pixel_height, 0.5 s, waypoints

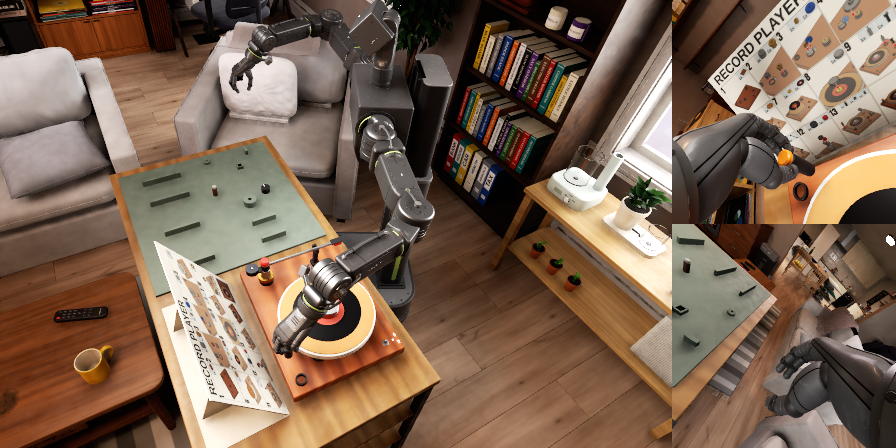R -301 886 1528, 0 100 0, -92 0 -38, 31, tips 13 18 105, 20 61 105, 6 61 106, -8 34 56, -18 32 50. L -51 912 488, -1 100 1, 76 0 65, 13, tips 12 -27 104, 20 -53 105, 5 -52 104, -8 -36 47, -19 -35 42. Base. Camera 1067, 4 73 69, 100 -6 0

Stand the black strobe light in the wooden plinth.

R242088181500500500499t500500500m500500500l500500499 L301366117499493499487t501490497i499505498m500504498r500500500l500500500 B500500500
